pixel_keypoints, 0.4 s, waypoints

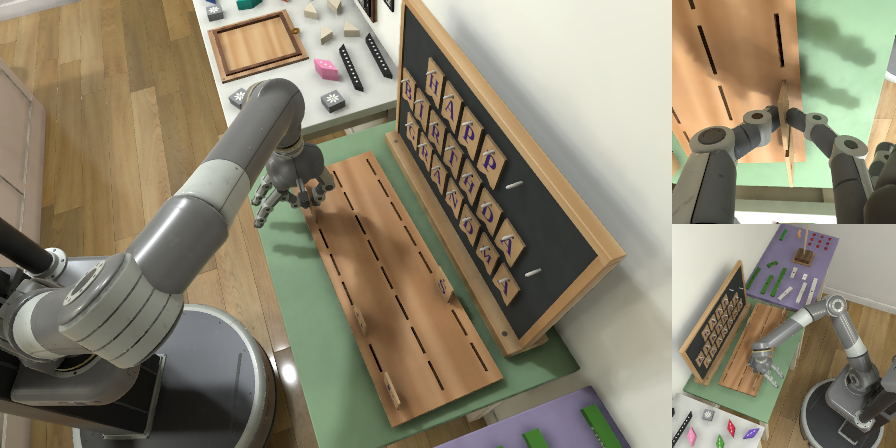R -59 -53 950, 16 51 85, -97 25 3, 0, tips 0 -13 176, 30 117 163, 0 11 178, -30 117 164. Base. Camera 851, -8 -53 -85

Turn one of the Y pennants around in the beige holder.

R456395466474448469467450469t500505498i500494505m500492497r500490506 B500500500
